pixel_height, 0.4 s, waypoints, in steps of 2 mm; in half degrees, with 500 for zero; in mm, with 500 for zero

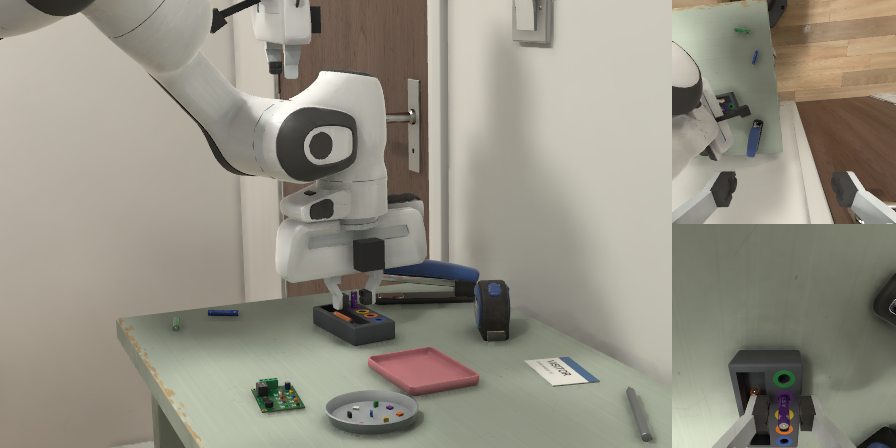R 14 378 1375, 0 100 0, 89 0 46, 24. L -76 98 1551, 0 100 0, -27 0 96, 80. Camera 1217, -1 20 98, 100 3 0

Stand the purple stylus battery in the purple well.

R353278431 L281066560
